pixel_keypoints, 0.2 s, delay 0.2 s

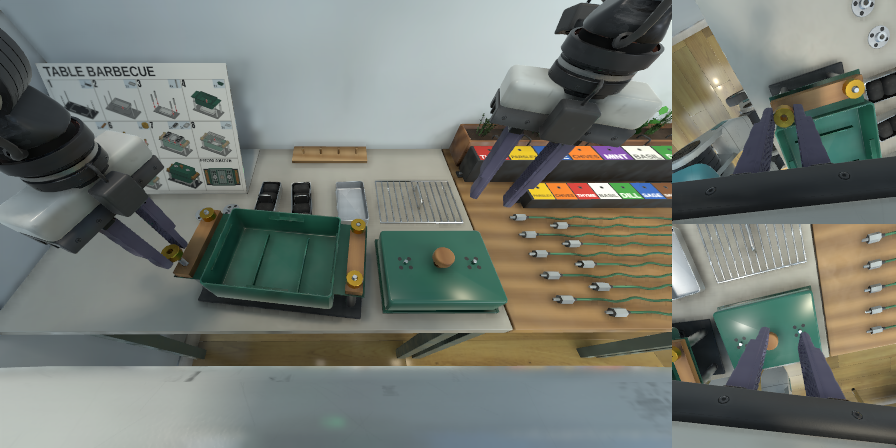R 249 -49 377, 0 58 82, 93 29 -21, 38. L -258 41 368, -1 57 82, 28 -79 55, 25. Base. Head 0 55. Camera 1294, 0 -57 -82

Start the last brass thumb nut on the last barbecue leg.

R711348499 L278467511340533490332549528 B500500500
